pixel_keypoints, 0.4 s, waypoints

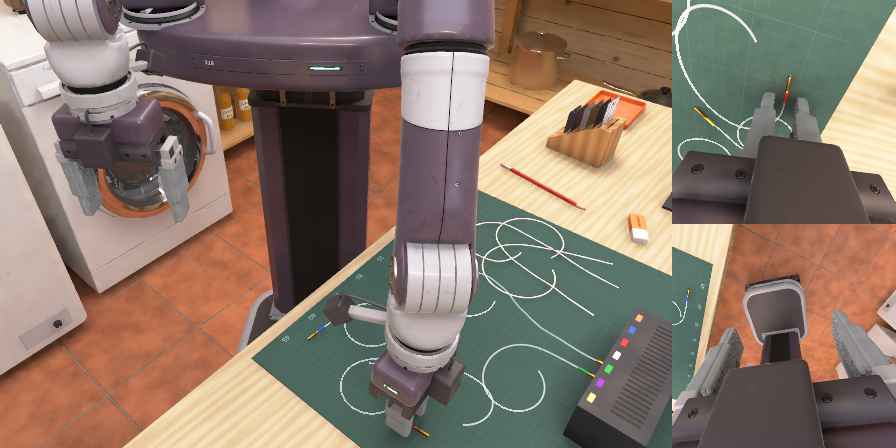R -227 -23 628, 1 76 65, -99 -7 9, 94. L 79 211 621, -2 75 66, -60 52 -61, 21. Camera 582, -1 -76 -65

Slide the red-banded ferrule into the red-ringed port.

R271327500 L580689508558804507577765507
